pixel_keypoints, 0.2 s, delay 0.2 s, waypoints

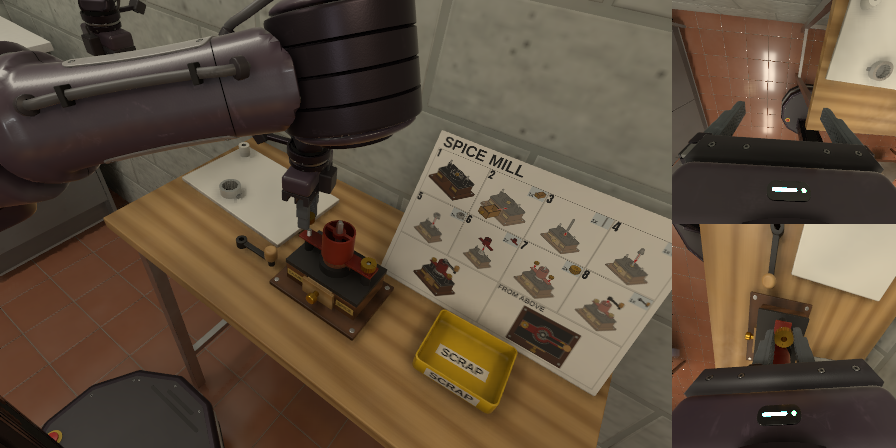R -52 -14 714, -7 72 69, 33 -63 70, 26. L -477 -311 879, -7 72 69, 80 45 -39, 110. Base. Camera 625, 7 -72 -69

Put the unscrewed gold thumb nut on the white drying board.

R451396594443474600461470568 L270206500305305500271279500 B500500500
